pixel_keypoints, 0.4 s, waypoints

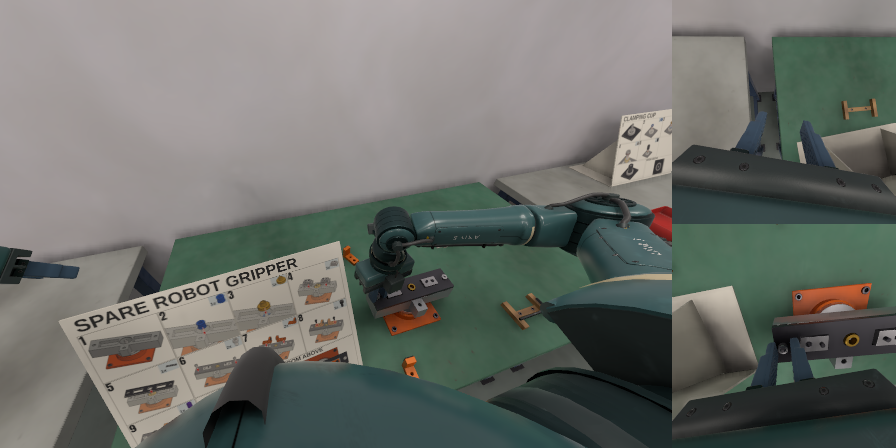R 98 162 520, 0 74 68, 91 -28 30, 19. L -488 83 384, 1 30 95, 100 0 -1, 48. Base. Head -17 43. Camera 1426, 0 -73 -68

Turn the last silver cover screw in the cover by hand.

R548555499540608498542597501 L117556500
